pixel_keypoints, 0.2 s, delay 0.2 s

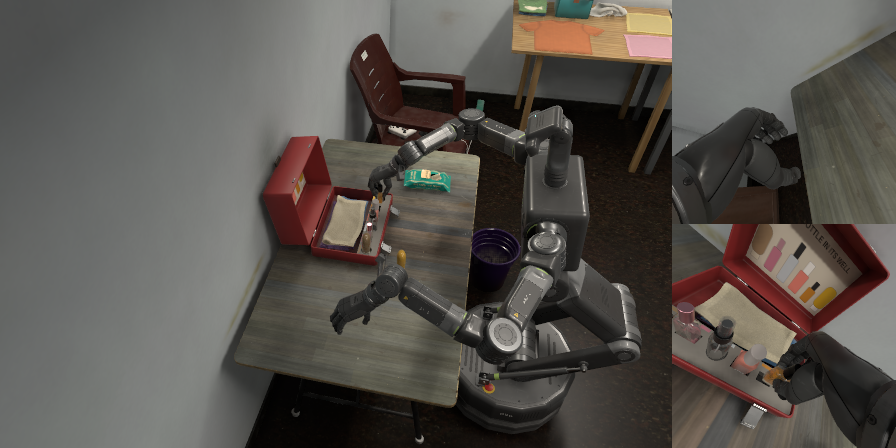R 167 -115 2091, 4 71 70, -97 -13 19, 12, tips 15 32 124, 21 59 125, 3 59 125, -13 53 122, -28 55 109. L 47 279 1567, 4 71 71, 100 -4 -1, 55, tips 15 -12 124, 21 -82 126, 4 -82 125, -13 -83 122, -28 -85 109. Base. Camera 2257, -4 -71 -71

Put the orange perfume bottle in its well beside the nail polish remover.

R541424510543460511537460509t500512496i500492497m501494497r500500500l500500500 L515605500530643500501644500t500500500i500500500m500500500r500500500l500501499 B500500500
